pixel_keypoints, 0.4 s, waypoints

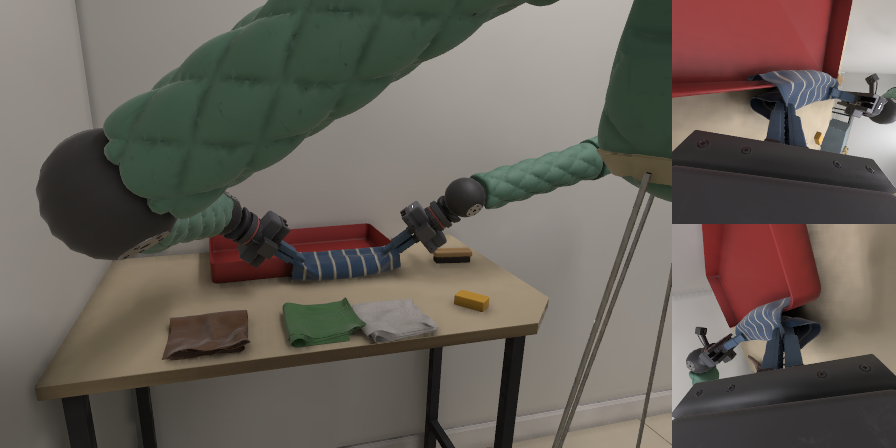R 125 63 1094, -77 58 25, 64 72 27, 4. L -85 77 1036, 69 48 54, 66 -72 -21, 3. Base. Camera 417, 0 -96 -28

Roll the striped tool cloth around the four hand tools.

R595491498549528495556542498 L417509501463543499458551498 B500500500
